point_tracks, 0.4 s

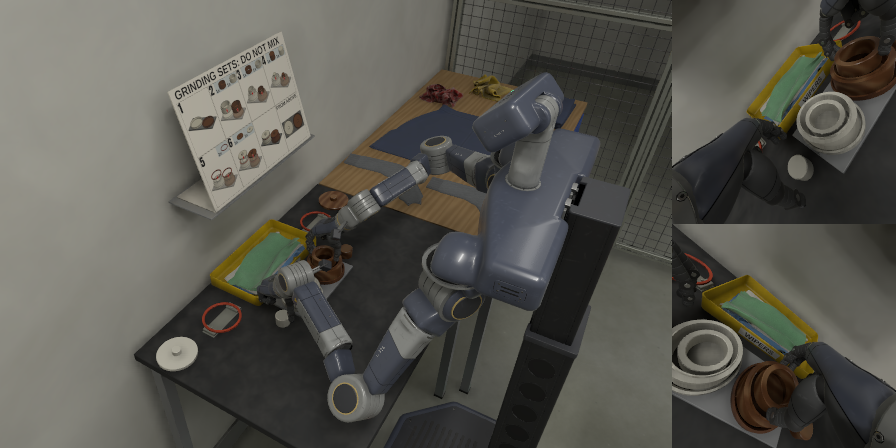R -34 85 1634, -1 78 63, -87 -32 38, 63, tips 14 9 124, 24 87 125, 6 88 125, -10 43 56, -22 42 51. L -145 219 1489, 0 77 63, 58 52 -63, 84, tips 15 3 125, 24 -96 126, 6 -96 125, -10 -40 66, -22 -39 60. Base. Camera 1170, 1 -78 -63
0: (323.2, 220.1, 1.558)
1: (335.8, 257.0, 1.618)
2: (311.3, 247.4, 1.650)
3: (0.014, 0.009, 0.124)
4: (0.024, 0.087, 0.125)
5: (0.006, 0.088, 0.125)
6: (-0.010, 0.043, 0.056)
7: (-0.022, 0.042, 0.051)
10: (277.5, 272.8, 1.413)
11: (290.8, 317.2, 1.457)
12: (270.6, 293.4, 1.522)
13: (0.015, 0.003, 0.125)
14: (0.024, -0.096, 0.126)
15: (0.006, -0.096, 0.125)
16: (-0.010, -0.040, 0.066)
17: (-0.022, -0.039, 0.060)
base: (0.000, 0.000, 0.000)

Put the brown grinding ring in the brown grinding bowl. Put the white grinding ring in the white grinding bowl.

0: (323.6, 219.8, 1.559)
1: (334.0, 255.8, 1.621)
2: (313.7, 247.9, 1.648)
3: (0.017, 0.045, 0.116)
4: (0.021, 0.067, 0.123)
5: (0.006, 0.070, 0.122)
7: (-0.021, 0.042, 0.051)
10: (277.5, 272.8, 1.413)
11: (290.8, 317.2, 1.457)
12: (270.5, 293.4, 1.522)
14: (0.024, -0.097, 0.126)
17: (-0.021, -0.039, 0.060)
